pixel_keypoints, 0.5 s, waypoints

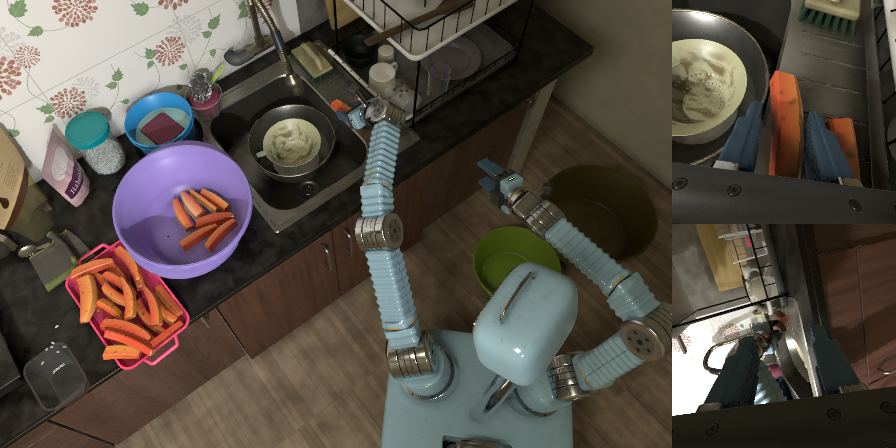R 381 -131 1483, -42 -54 73, 21 72 66, 50. L 32 -337 1728, -48 -23 85, 77 -58 28, 40. Camera 1370, -6 -48 -88

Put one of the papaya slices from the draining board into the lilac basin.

R677458500 L531335500515325499504336502
